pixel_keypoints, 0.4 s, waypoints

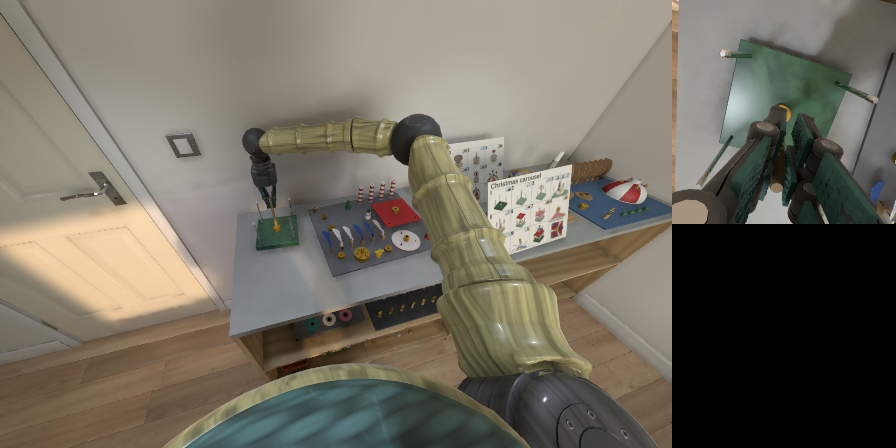R -252 -89 870, 0 74 67, 98 -13 14, 9. Base. Head -21 42. Camera 1487, 0 -74 -68

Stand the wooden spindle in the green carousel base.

R428423501429466500440464502
